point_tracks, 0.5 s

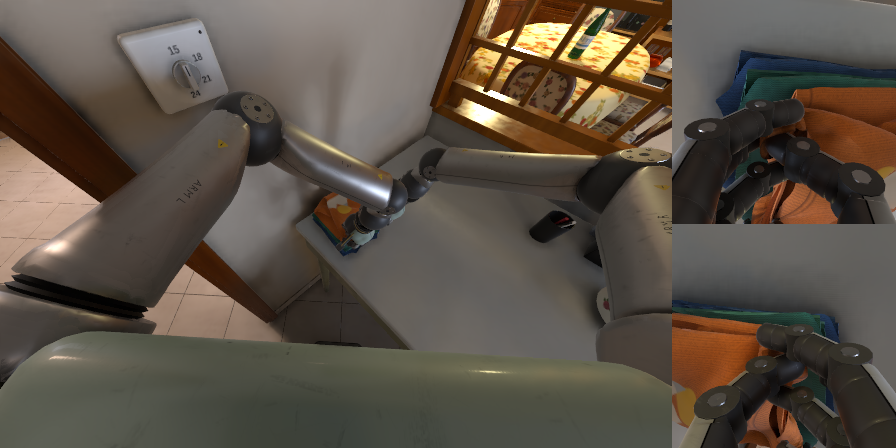R 142 -24 793, -27 34 90, 62 78 -11, 0, tips 0 5 142, 23 -8 142, 0 18 152, -23 -8 142. L 48 40 750, -19 27 94, -64 -76 10, 0, tips 0 -3 140, 23 3 142, 0 -17 150, -23 3 142. Base. Head 3 56. Camera 721, 0 -56 -83
0: (392.1, 201.5, 0.685)
1: (373.5, 213.9, 0.794)
2: (377.1, 218.3, 0.792)
3: (0.000, 0.005, 0.142)
4: (0.023, -0.008, 0.142)
5: (0.000, 0.018, 0.152)
6: (-0.023, -0.008, 0.142)
10: (359.8, 225.5, 0.636)
11: (347.4, 232.6, 0.750)
12: (351.3, 237.2, 0.749)
13: (0.000, -0.003, 0.140)
14: (0.023, 0.003, 0.142)
15: (0.000, -0.017, 0.150)
16: (-0.023, 0.003, 0.142)
base: (0.000, 0.000, 0.000)
head: (0.054, 0.977)

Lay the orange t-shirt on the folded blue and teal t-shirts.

0: (392.1, 201.6, 0.685)
1: (371.7, 211.8, 0.795)
2: (378.9, 220.6, 0.790)
3: (0.000, -0.032, 0.148)
4: (0.023, 0.008, 0.147)
5: (0.000, 0.008, 0.147)
6: (-0.023, 0.008, 0.147)
10: (359.7, 225.5, 0.636)
11: (345.3, 230.2, 0.752)
12: (353.4, 239.8, 0.748)
13: (0.000, 0.021, 0.145)
14: (0.023, -0.016, 0.146)
15: (0.000, -0.017, 0.146)
16: (-0.023, -0.018, 0.146)
